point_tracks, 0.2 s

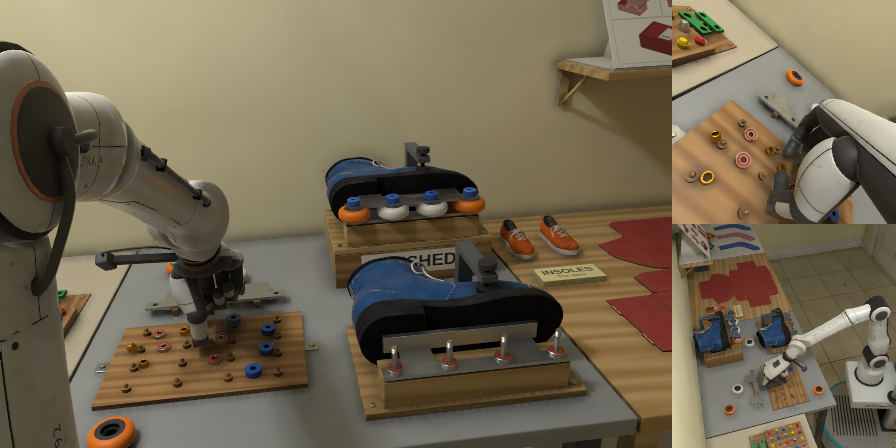R -219 179 920, 6 92 38, -20 -37 91, 11, tips 24 44 154, 25 90 156, 9 62 105, -14 57 94, -30 55 84. Base. Camera 516, -5 -92 -38
0: (190.5, 267.0, 0.874)
1: (201.6, 337.3, 0.906)
2: (202.0, 327.2, 0.933)
3: (0.024, 0.044, 0.154)
4: (0.025, 0.090, 0.156)
5: (0.009, 0.062, 0.105)
6: (-0.014, 0.057, 0.094)
7: (-0.030, 0.055, 0.084)
base: (0.000, 0.000, 0.000)

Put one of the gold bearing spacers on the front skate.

0: (190.5, 266.8, 0.874)
1: (201.7, 336.0, 0.909)
2: (201.9, 328.1, 0.930)
3: (0.024, 0.049, 0.154)
4: (0.026, 0.085, 0.156)
